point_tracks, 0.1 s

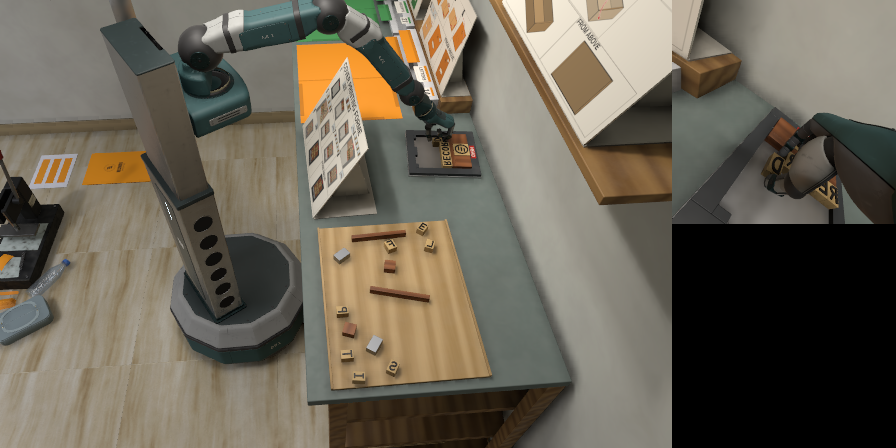R 335 -283 1700, -1 55 84, 100 3 -1, 20, tips 15 23 125, 15 71 125, 7 43 73. Base. Camera 1172, 0 -63 -77
0: (443.4, 110.6, 1.600)
1: (430.7, 137.0, 1.700)
2: (442.7, 137.3, 1.700)
3: (0.015, 0.023, 0.125)
4: (0.015, 0.071, 0.125)
5: (0.007, 0.043, 0.073)
base: (0.000, 0.000, 0.000)

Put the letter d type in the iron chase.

0: (442.7, 107.9, 1.592)
1: (429.7, 134.3, 1.693)
2: (442.0, 134.8, 1.692)
5: (0.006, 0.044, 0.075)
